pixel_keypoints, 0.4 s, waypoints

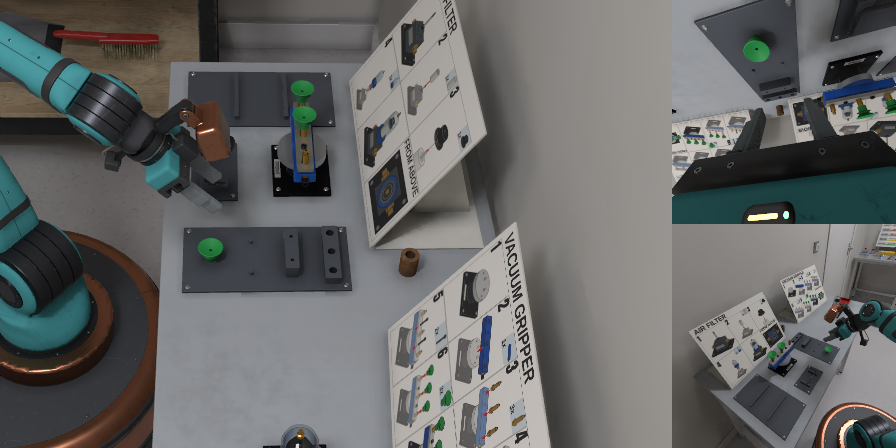R -191 -53 1696, 61 49 62, -8 -75 66, 54. Camera 1370, 7 -67 -74

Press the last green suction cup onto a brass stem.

R311455522364540521365487520
